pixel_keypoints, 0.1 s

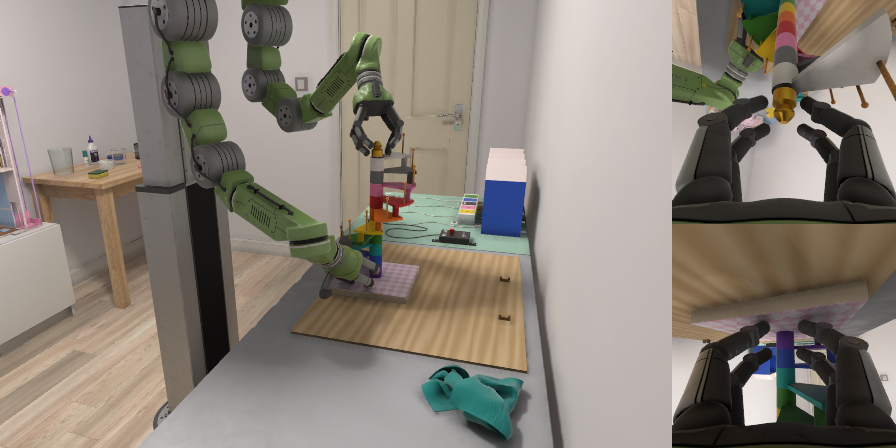R 61 123 1148, 46 37 81, -83 -16 54, 30, tips 18 -23 147, 18 23 146, -18 23 147, -18 -23 147. L 98 -177 1094, 11 95 -28, 98 -6 18, 35, tips 19 25 146, 18 -26 147, -18 -24 146, -18 25 147. Base. Camera 1310, -1 -95 -31

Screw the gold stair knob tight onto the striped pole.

R502556502531582504516576501t500500500i500496500m500500500r500500500 L539305471553383497532384498t500500500i500500500m500499501r500500500 B500500500
